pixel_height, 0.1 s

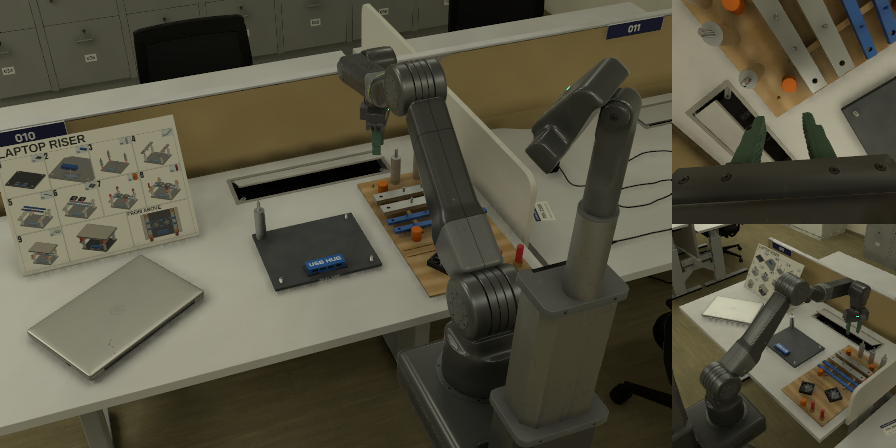R 85 1067 1720, 0 100 0, -19 0 -98, 40. Base. Camera 1213, -1 61 79, 100 2 0

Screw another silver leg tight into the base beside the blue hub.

R387142141500500500500 B500500500
